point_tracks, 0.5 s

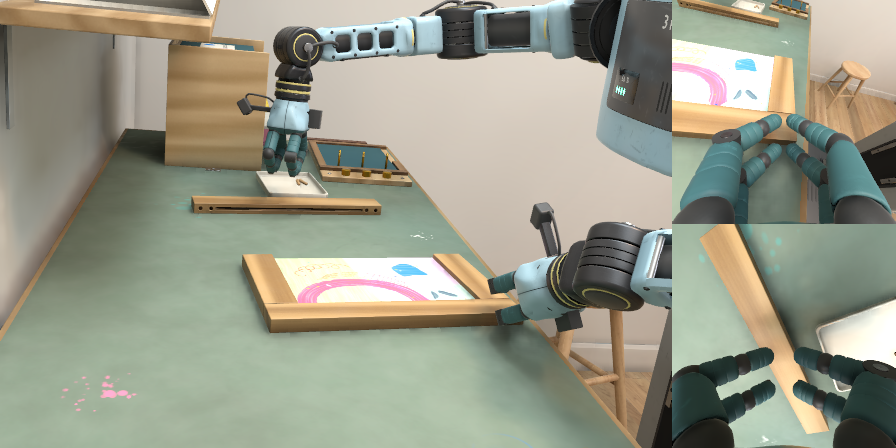R -91 -78 1314, -13 97 20, 12 -18 98, 16, tips 19 -16 109, 19 16 109, -19 16 109, -19 -16 109. L 221 92 941, -20 23 95, 96 -16 24, 4, tips 19 10 131, 19 -10 131, -19 -10 131, -19 10 131. Base. Camera 396, 10 -95 -31
0: (290.0, 106.9, 1.290)
1: (279.8, 178.7, 1.296)
2: (283.8, 176.1, 1.331)
3: (0.019, -0.016, 0.109)
4: (0.019, 0.016, 0.109)
5: (-0.019, 0.016, 0.109)
6: (-0.019, -0.016, 0.109)
10: (563.5, 282.7, 0.826)
11: (525.0, 296.7, 0.943)
12: (507.4, 300.2, 0.938)
13: (0.019, 0.010, 0.131)
14: (0.019, -0.010, 0.131)
15: (-0.019, -0.010, 0.131)
16: (-0.019, 0.010, 0.131)
base: (0.000, 0.000, 0.000)

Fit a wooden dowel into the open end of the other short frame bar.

0: (293.6, 104.6, 1.399)
1: (288.0, 171.2, 1.413)
2: (306.4, 169.5, 1.428)
4: (0.019, 0.017, 0.109)
10: (561.3, 288.8, 0.838)
11: (524.1, 301.9, 0.955)
12: (506.8, 305.4, 0.949)
15: (-0.019, -0.011, 0.132)
16: (-0.019, 0.011, 0.132)
